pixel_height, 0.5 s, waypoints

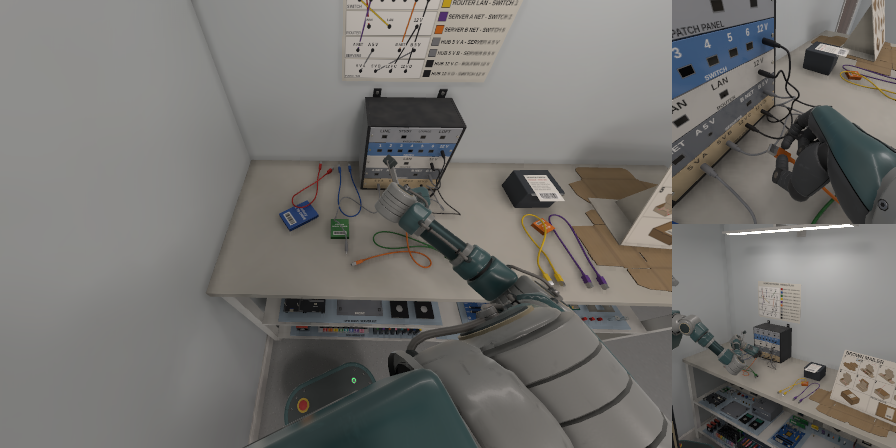R 214 564 488, -9 84 54, 98 -4 22, 3, tips 17 34 108, 19 57 109, 6 45 62, -10 43 55, -22 42 50. Base. Camera 633, 0 82 57, 100 0 0

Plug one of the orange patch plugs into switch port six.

R398218015498498502497t501512494i502489493m500500501r500500500l500500500 B500500500
